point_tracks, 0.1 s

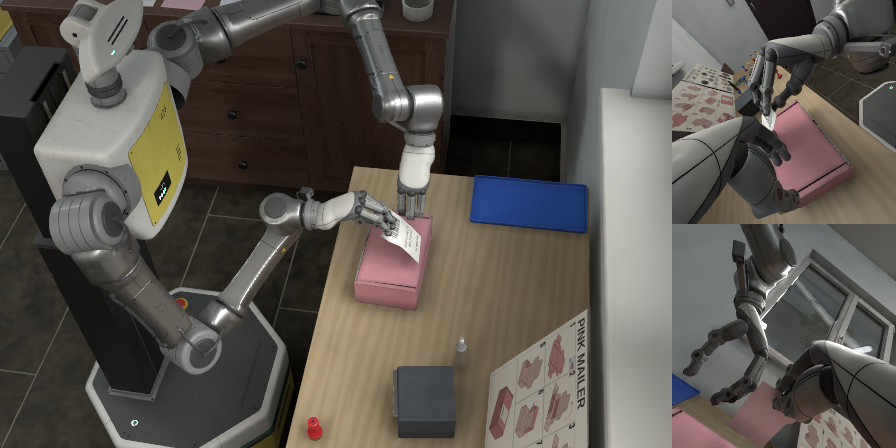R 111 -3 1765, 87 42 26, 46 -50 -73, 0, tips 17 44 134, 25 54 135, 7 56 136, -12 52 132. L 164 -51 1855, 10 54 83, 18 -83 52, 41, tips 14 -22 134, 25 -79 135, 7 -81 135, -11 -79 131. Base. Camera 2259, -6 -65 -76
0: (338.0, 197.6, 1.733)
1: (384.9, 224.1, 1.772)
2: (389.7, 219.3, 1.758)
3: (0.017, 0.044, 0.134)
4: (0.025, 0.054, 0.135)
5: (0.007, 0.056, 0.136)
6: (-0.012, 0.052, 0.132)
10: (407.3, 167.7, 1.754)
11: (410.4, 188.7, 1.871)
12: (406.8, 211.3, 1.839)
13: (0.014, -0.022, 0.134)
14: (0.025, -0.079, 0.135)
15: (0.007, -0.081, 0.135)
16: (-0.011, -0.079, 0.131)
base: (0.000, 0.000, 0.000)

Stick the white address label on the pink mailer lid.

0: (339.7, 192.9, 1.740)
1: (385.6, 222.4, 1.774)
2: (390.4, 217.9, 1.759)
3: (0.019, 0.064, 0.126)
4: (0.022, 0.042, 0.130)
5: (0.006, 0.048, 0.132)
10: (410.5, 164.3, 1.729)
11: (413.3, 185.6, 1.845)
12: (409.7, 208.5, 1.813)
14: (0.025, -0.078, 0.135)
15: (0.007, -0.080, 0.135)
